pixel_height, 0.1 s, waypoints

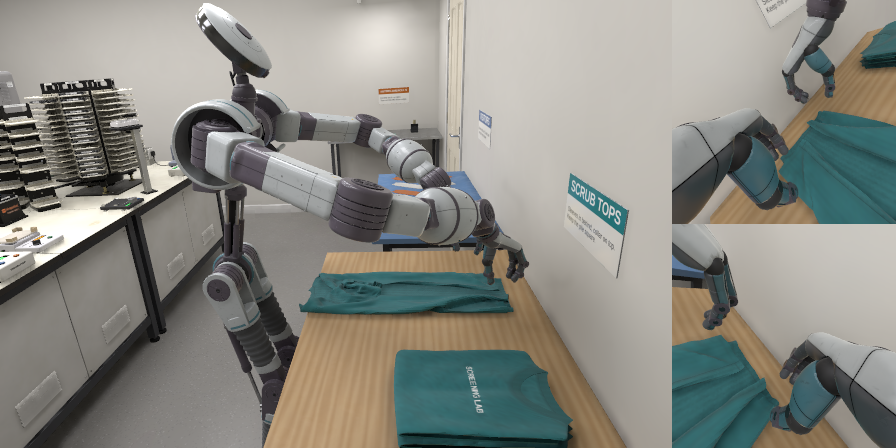R 459 648 1203, 0 100 0, 95 0 30, 50, tips 21 23 153, 30 93 154, 6 93 154. L 411 636 1404, 3 100 -4, -83 5 55, 50, tips 21 -23 153, 30 -93 154, 6 -93 154. Base. Camera 763, -2 35 94, 100 7 0

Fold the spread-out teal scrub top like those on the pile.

R501277110500505500501t500500500i500500500m500500500 L475249119501490500501t501500500i500501500m500500500 B499500500
